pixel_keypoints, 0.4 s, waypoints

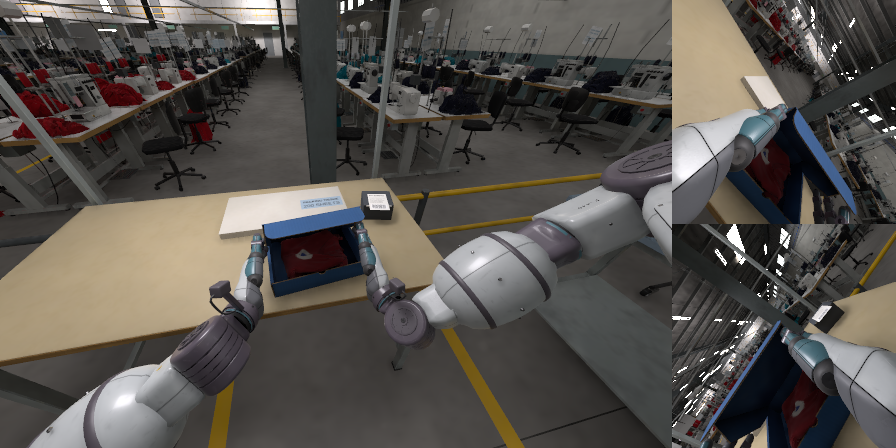R -12 72 588, -92 -21 34, 40 -54 74, 35, tips 73 128 92, 38 177 119, 6 190 126. L -101 81 547, 75 -32 59, 66 23 -72, 35, tips 72 -128 92, 38 -177 120, 6 -190 126. Base. Camera 575, 0 -77 -63

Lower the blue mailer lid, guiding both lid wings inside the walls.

R539557501490548505497531496t501500500i500498503m500500500 L406571483461546485452539482t500500500i499501501m501501499 B501500500
